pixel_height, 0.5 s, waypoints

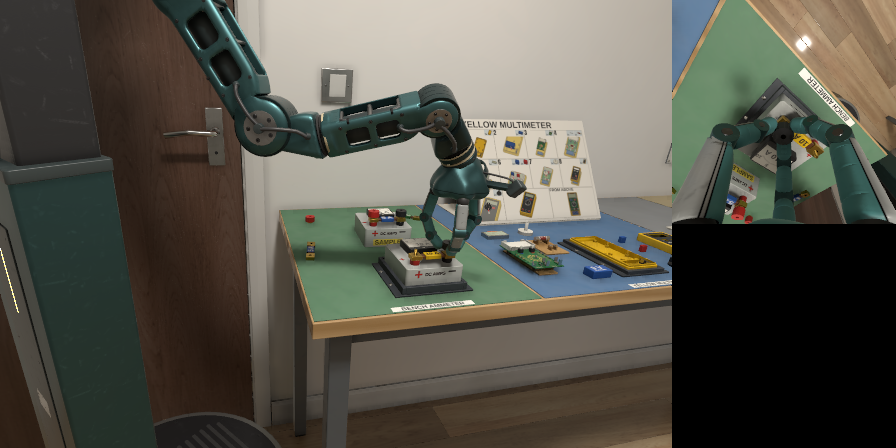R 214 268 651, -1 100 0, -90 -1 -44, 19, tips 0 -18 152, 15 9 152, -16 9 152. Base. Camera 352, 1 34 94, 100 -3 0

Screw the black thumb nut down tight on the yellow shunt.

R449242085500540499508t500495500i504502500m495503500 B500500500
